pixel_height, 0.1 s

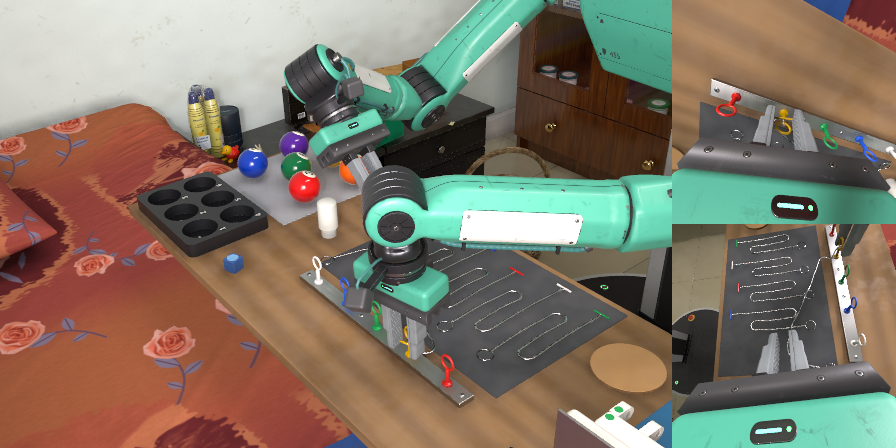R 32 563 1019, 43 73 -53, -77 -1 -64, 14. L 49 636 760, 5 100 7, -74 -1 68, 24. Camera 672, -3 51 86, 100 6 0

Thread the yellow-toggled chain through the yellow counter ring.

R379193109 L399345035495504505495
